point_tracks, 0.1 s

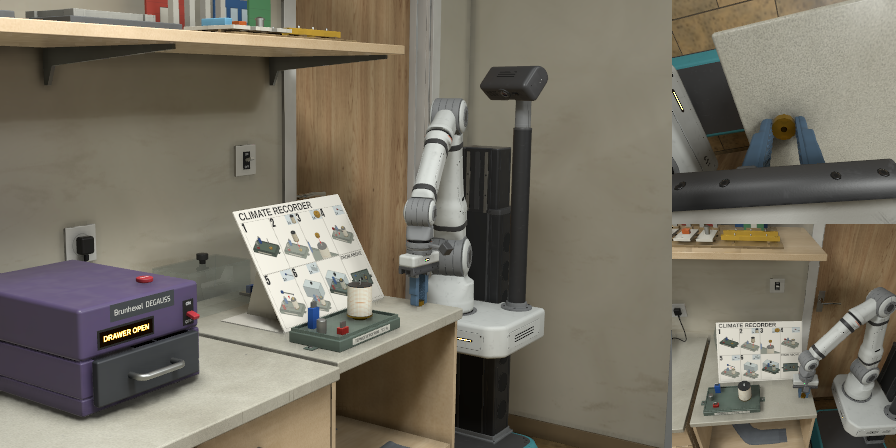R 209 191 2271, 0 99 17, -66 12 -74, 24. Camera 555, 0 -99 -15
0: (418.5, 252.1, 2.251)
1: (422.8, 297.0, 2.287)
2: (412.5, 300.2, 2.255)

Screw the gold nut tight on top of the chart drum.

0: (418.5, 252.2, 2.250)
1: (420.1, 297.9, 2.278)
2: (415.3, 299.4, 2.263)
